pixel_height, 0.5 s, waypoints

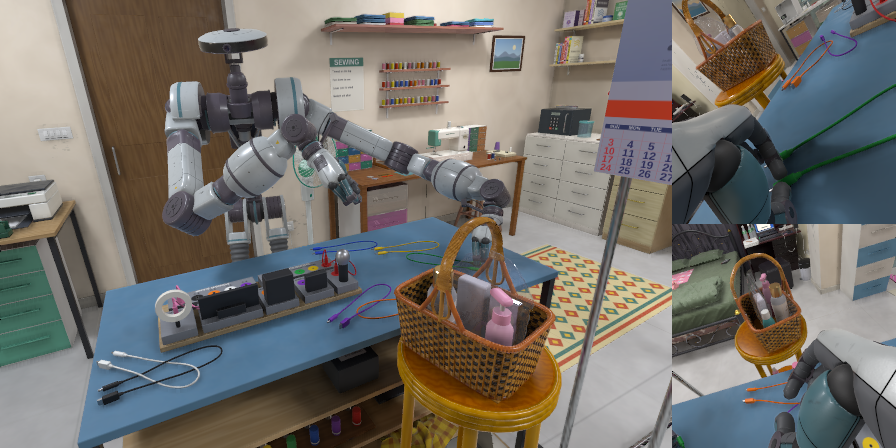R 50 301 1007, 64 75 19, 2 23 -97, 9, tips 24 37 133, 26 79 135, 8 54 93. L 440 575 1097, -7 99 -14, 42 16 89, 0, tips 24 -45 133, 28 -70 135, 9 -55 81. Base. Camera 576, -2 35 94, 100 4 0

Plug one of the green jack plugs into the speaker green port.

R362200262500500500501t500500500i500499500m500500500 L461249066512492512500t501494498i501506498m500499498 B500500500
